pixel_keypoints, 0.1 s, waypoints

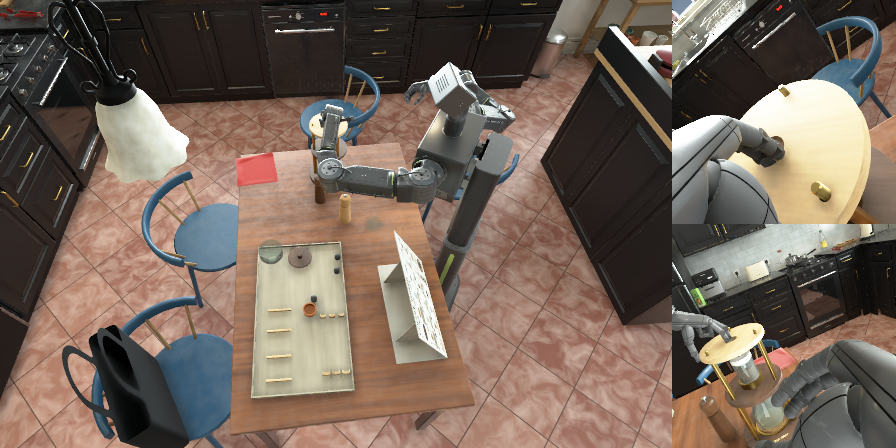R 333 -542 1766, -46 89 -1, -84 -43 31, 27, tips 13 20 105, 18 59 106, 3 59 106, -11 60 102, -23 61 92. L -21 -401 1743, 3 57 82, 27 79 -55, 65, tips 13 -2 105, 19 -78 106, 5 -80 105, -9 -36 47, -18 -35 43. Base. Camera 1516, 0 -58 -81

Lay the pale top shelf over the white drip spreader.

R586280500580320499568312501t500499500i501499500r500499500l500500500 L493329500497369502492354498t500492500i501504501m499505500r501501500l500500500 B500500500
